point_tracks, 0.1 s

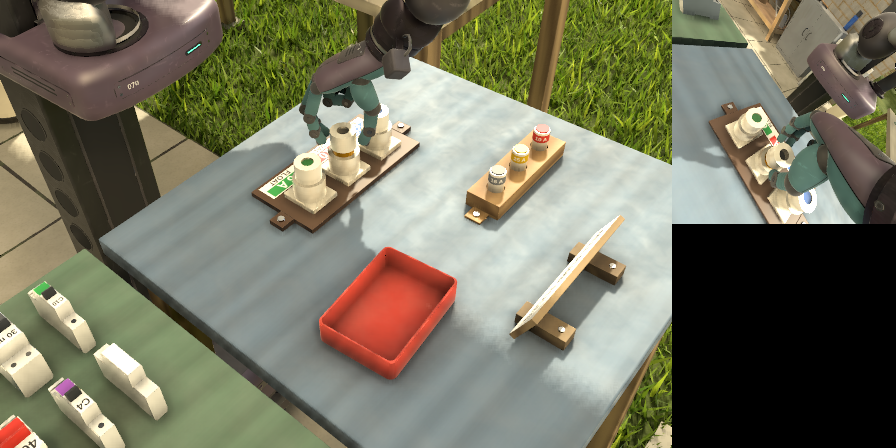R 9 -120 952, 4 71 70, -97 -14 20, 41, tips 15 19 124, 24 75 125, 6 75 125, -10 40 66, -21 39 60. Camera 659, -5 -71 -71
0: (338.4, 54.3, 0.868)
1: (364.2, 135.8, 0.946)
2: (320.0, 130.6, 0.958)
3: (0.015, 0.019, 0.124)
4: (0.024, 0.075, 0.125)
5: (0.006, 0.075, 0.125)
6: (-0.010, 0.040, 0.066)
7: (-0.021, 0.039, 0.060)

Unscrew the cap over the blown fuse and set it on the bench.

0: (338.1, 54.6, 0.866)
1: (357.4, 143.3, 0.934)
2: (326.6, 123.6, 0.967)
7: (-0.021, 0.039, 0.059)
